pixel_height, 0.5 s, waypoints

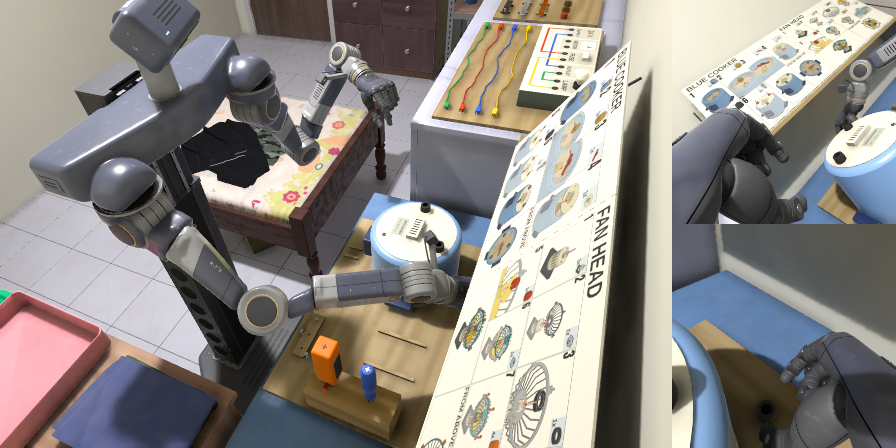R 206 919 649, 5 89 45, 99 1 -11, 30, tips 15 16 124, 15 77 125, 7 44 74, -10 40 66, -21 39 60. L 55 690 1039, 30 79 -54, -38 62 69, 22, tips 15 -21 124, 15 -73 126, 7 -44 74, -10 -40 66, -21 -40 59. Base. Camera 1003, -7 71 70, 99 10 0

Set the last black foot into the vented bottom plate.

R464294069506506499499t500500500i500500500m500500500r500500500l500500500 L383121313500500500501t501500500i500500500m500500500r500500500l500500500 B500500500
